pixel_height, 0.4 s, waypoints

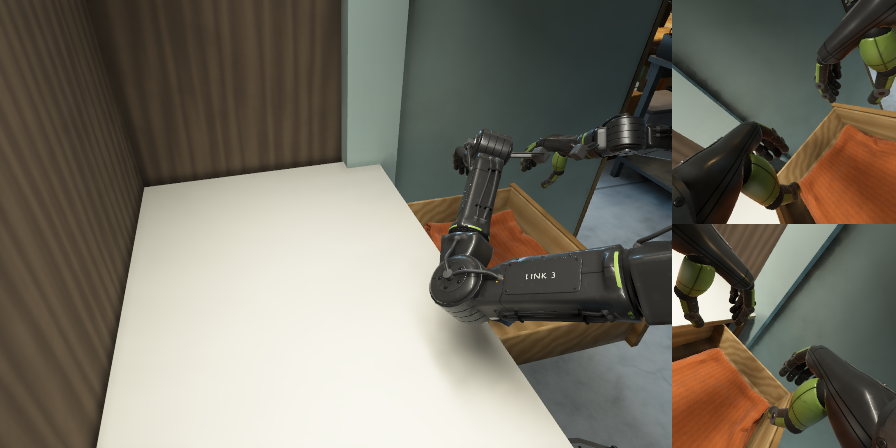R 477 546 942, -15 96 24, -49 -28 82, 46, tips 15 16 124, 21 77 125, 4 77 125, -13 78 122, -28 80 110. L 322 547 913, 4 96 27, -12 27 -96, 46, tips 15 -16 124, 21 -77 126, 4 -77 125, -13 -78 121, -28 -79 109. Base. Camera 800, -1 59 81, 100 1 0

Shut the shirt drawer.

R552174280502500500499t500500499i500500499m500499500r500500500l500500500 L487181281502500500501t500500500i500500500m500500501r500500500l500500500 B500500500
